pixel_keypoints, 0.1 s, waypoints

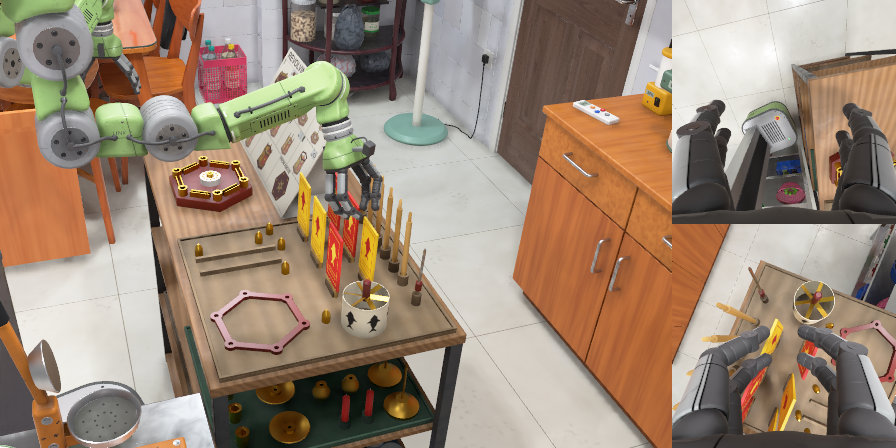R 48 -31 1528, 28 93 26, -73 38 -58, 30, tips 19 -23 147, 18 23 147, -18 23 147, -18 -23 147. L -605 -364 2043, -4 83 55, 99 -3 13, 126, tips 18 74 147, 18 -74 147, -18 -74 147, -18 74 147. Base. Camera 1028, 4 -83 -56

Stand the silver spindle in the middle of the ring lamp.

R527400485554478486534494484t500500500i500500500m500500500r500501500 L268231500 B500500500
